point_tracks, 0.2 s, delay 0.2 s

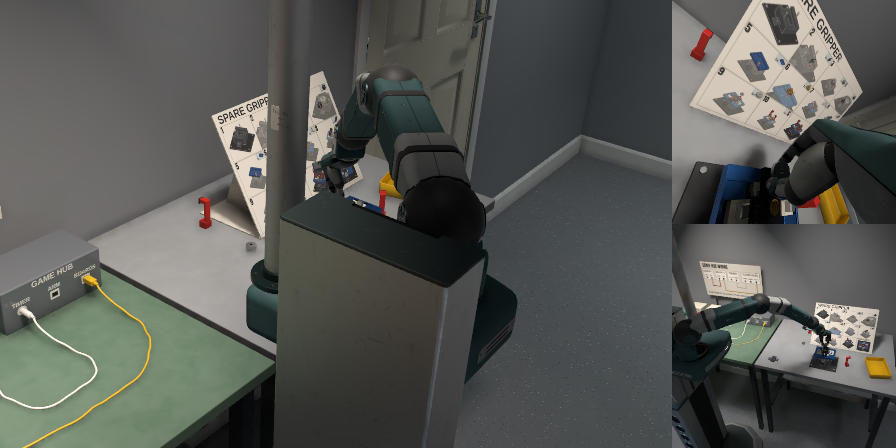R 0 -66 1980, 9 84 54, -36 -48 80, 8, tips 16 30 124, 16 60 124, 7 45 65. Base. Camera 1017, 6 -87 -49
0: (330.1, 147.5, 1.915)
1: (337.4, 196.6, 1.969)
2: (333.0, 191.2, 1.991)
3: (0.016, 0.030, 0.124)
4: (0.016, 0.060, 0.124)
5: (0.007, 0.045, 0.065)
base: (0.000, 0.000, 0.000)

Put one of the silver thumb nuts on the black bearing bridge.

0: (339.8, 145.8, 1.922)
1: (336.4, 195.7, 1.972)
2: (335.3, 191.7, 1.990)
3: (0.016, 0.033, 0.123)
4: (0.016, 0.057, 0.124)
